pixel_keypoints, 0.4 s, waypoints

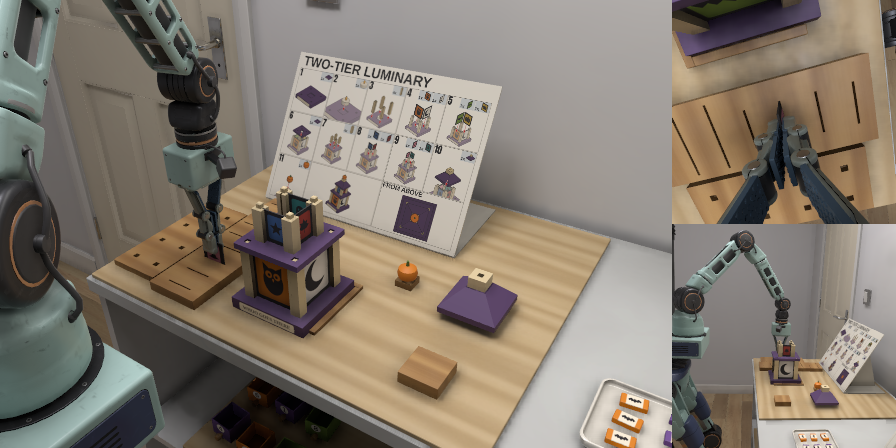R -208 28 1070, 2 85 52, -56 44 -70, 1. Base. Camera 1447, -3 -85 -53

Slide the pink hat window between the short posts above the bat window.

R367354446382456445373460452 B500500500
